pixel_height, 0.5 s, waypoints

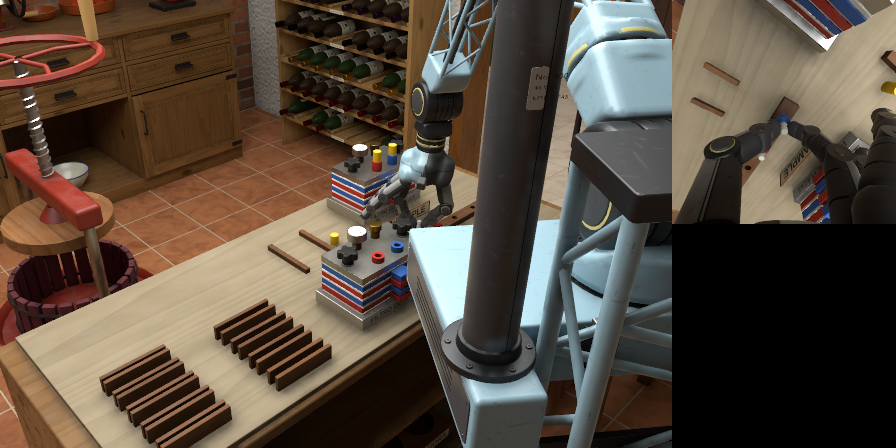R 176 739 1261, -7 100 2, -95 -7 30, 6, tips 0 -16 175, 30 115 164, 0 13 178, -30 114 166. Base. Camera 810, 0 51 86, 100 1 0

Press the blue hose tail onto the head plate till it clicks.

R418192154500514500494t500517493i500484510m500473487r500487508 B500500500
